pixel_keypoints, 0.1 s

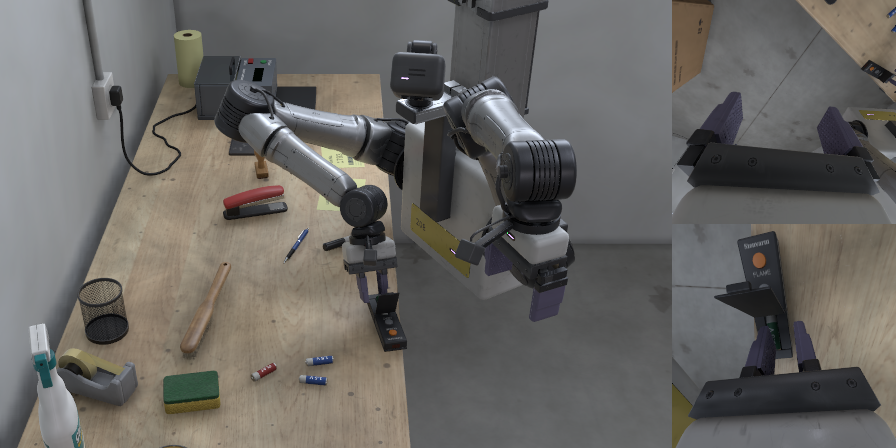R 73 135 1698, 11 98 17, -98 14 -16, 26. L 240 80 1136, 0 83 55, -40 -51 76, 94. Camera 1106, 0 -83 -56

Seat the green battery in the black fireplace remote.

R532509497542598497532600499 L694476501659556501708630501
